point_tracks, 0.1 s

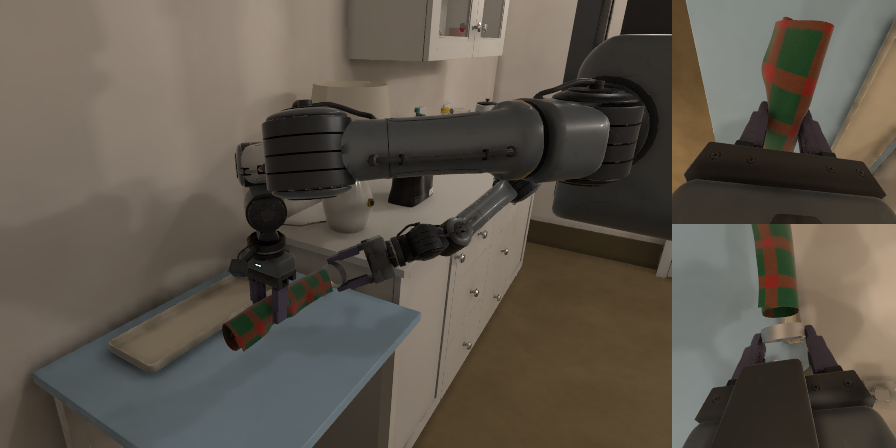R 3 111 1057, -94 33 2, -33 -94 -11, 58. L -126 165 889, -1 93 37, -82 -22 53, 42. Base. Camera 603, 1 -93 -37
0: (386.4, 254.4, 1.054)
1: (342.0, 287.9, 1.061)
2: (330.5, 256.0, 1.053)
10: (266.1, 252.6, 0.845)
11: (256.9, 304.5, 0.905)
12: (281.0, 314.9, 0.873)
base: (0.000, 0.000, 0.000)

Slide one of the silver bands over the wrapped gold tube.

0: (385.2, 253.1, 1.053)
1: (341.0, 286.3, 1.061)
2: (329.7, 257.1, 1.051)
10: (266.1, 252.6, 0.844)
11: (257.8, 305.0, 0.904)
12: (280.0, 314.6, 0.874)
